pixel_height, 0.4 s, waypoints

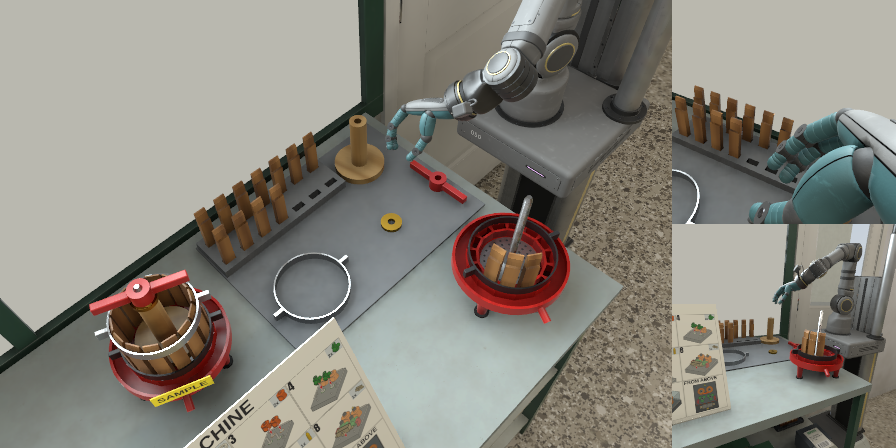R 69 766 721, -41 82 -40, -69 0 72, 27, tips 13 19 105, 20 60 106, 5 59 106. Base. Camera 1024, -5 80 59, 100 6 0

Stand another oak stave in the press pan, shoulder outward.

R402148259500500500501t500499500i500500500m500500500 B500475500
